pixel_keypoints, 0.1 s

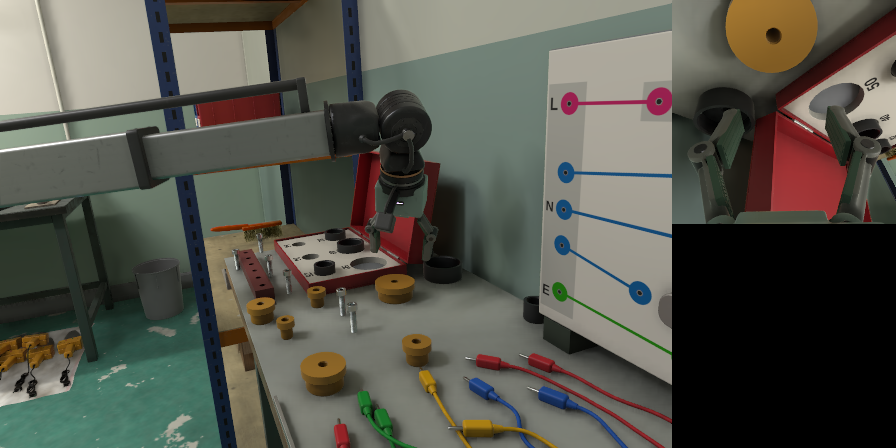R 108 41 767, 7 80 59, -95 -13 30, 74. Camera 310, -8 -96 -26

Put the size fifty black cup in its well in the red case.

R591450477615537501558535480
